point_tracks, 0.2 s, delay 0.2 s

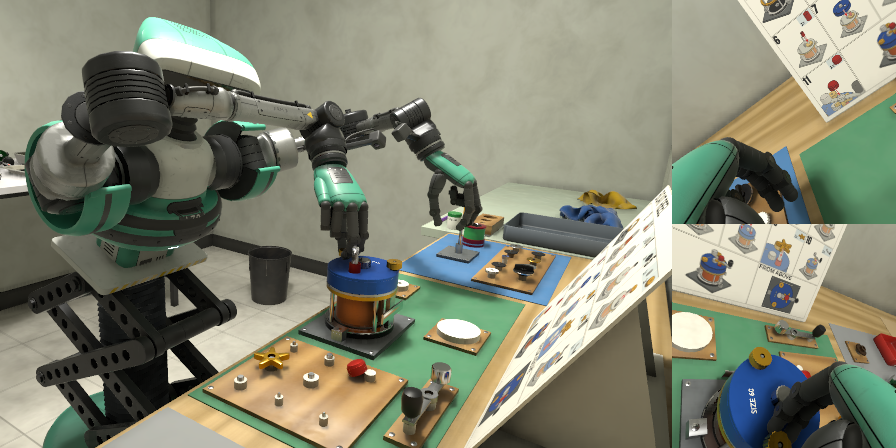R 18 40 806, -5 96 26, 37 26 -89, 15, tips 14 31 124, 23 60 125, 6 61 124, -10 42 56, -22 41 51. L 223 -5 962, -5 97 25, -89 -16 42, 29, tips 15 -24 124, 24 -69 125, 6 -69 125, -10 -40 66, -22 -40 59. Base. Camera 356, 5 -97 -25
0: (350.2, 175.2, 0.775)
1: (342.0, 244.5, 0.822)
2: (350.2, 250.9, 0.791)
3: (0.014, 0.031, 0.124)
4: (0.023, 0.060, 0.125)
5: (0.006, 0.061, 0.124)
6: (-0.010, 0.042, 0.056)
7: (-0.022, 0.041, 0.051)
10: (456.0, 159.2, 0.932)
11: (436.6, 218.6, 0.972)
12: (461.6, 222.5, 0.951)
13: (0.015, -0.024, 0.124)
14: (0.024, -0.069, 0.125)
15: (0.006, -0.069, 0.125)
16: (-0.010, -0.040, 0.066)
17: (-0.022, -0.040, 0.059)
base: (0.000, 0.000, 0.000)

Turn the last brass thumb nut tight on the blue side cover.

0: (350.2, 175.0, 0.775)
1: (348.4, 246.1, 0.814)
2: (342.9, 249.1, 0.797)
3: (0.019, 0.056, 0.115)
4: (0.022, 0.049, 0.121)
5: (0.006, 0.051, 0.120)
6: (-0.011, 0.043, 0.056)
7: (-0.022, 0.042, 0.051)
10: (456.0, 159.1, 0.932)
11: (436.6, 218.4, 0.972)
12: (461.6, 222.4, 0.951)
13: (0.015, -0.024, 0.125)
15: (0.006, -0.069, 0.126)
17: (-0.021, -0.039, 0.058)
